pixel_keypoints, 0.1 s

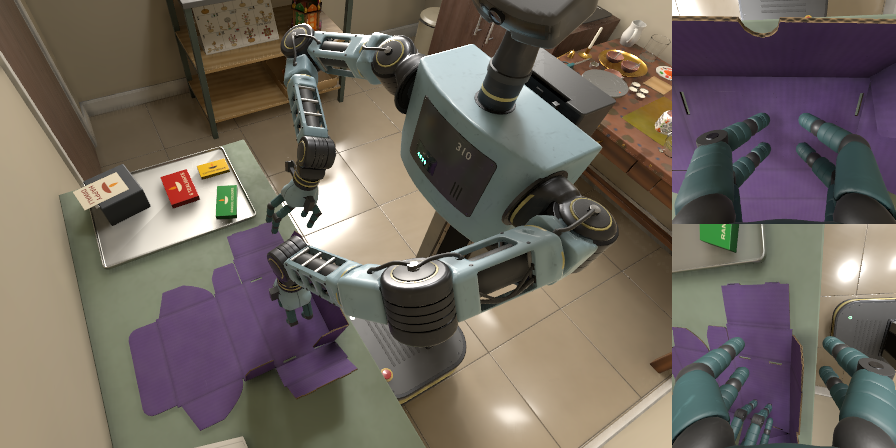R -114 -8 1023, -33 66 68, 84 -14 53, 81, tips 18 -49 131, 19 48 131, -19 48 131, -19 -48 131. L -99 195 947, -6 59 81, 44 74 -51, 29, tips 19 23 131, 19 -22 131, -19 -23 131, -19 22 131. Base. Camera 1723, 7 -59 -81

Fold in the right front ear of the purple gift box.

R467443500434498498472490502t500500500i500500500m500500499r500500500 L456594521462645517453615521t500500500i500499500m500500500r500500500 B500500500
